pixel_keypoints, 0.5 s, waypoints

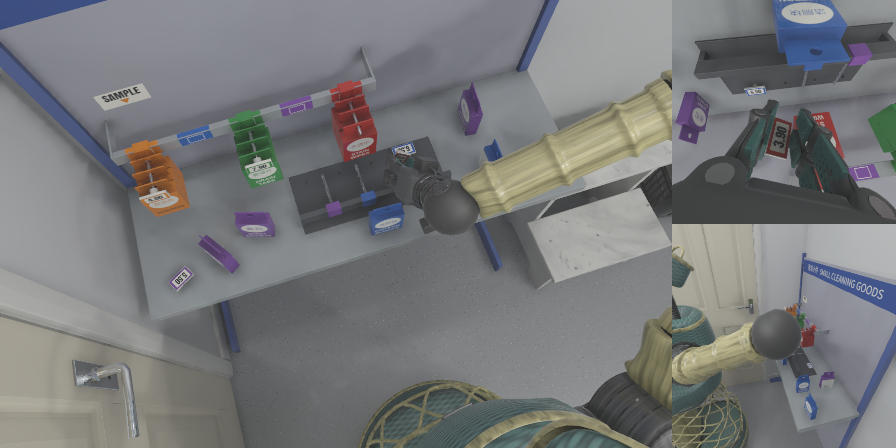R 125 -106 1044, -24 -35 91, -96 -5 -27, 27. Camera 1115, -5 -34 -94

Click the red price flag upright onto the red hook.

R550466493555410471545416490
